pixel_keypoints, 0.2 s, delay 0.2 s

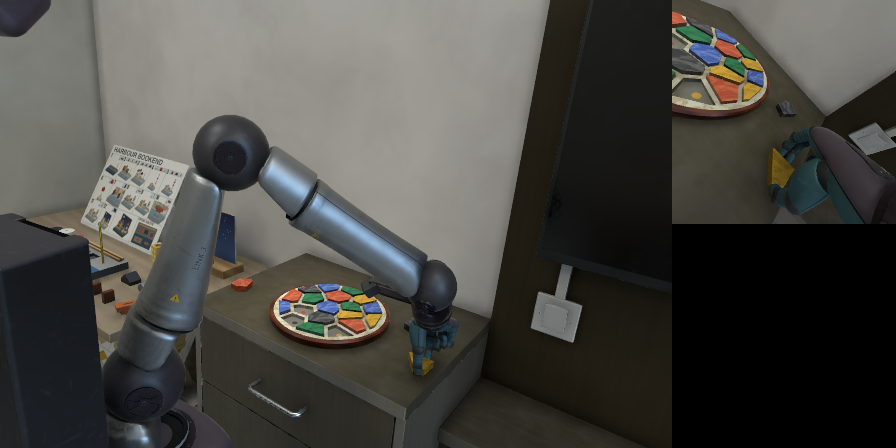R 156 253 928, -6 94 33, 35 -28 89, 38, tips 15 21 124, 23 76 125, 7 73 124, -10 40 63, -21 39 56. Base. Camera 548, 6 -94 -32

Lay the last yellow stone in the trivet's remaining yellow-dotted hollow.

R592607498582703505586685491t502513498i499491499m500495499r500500496l500500497
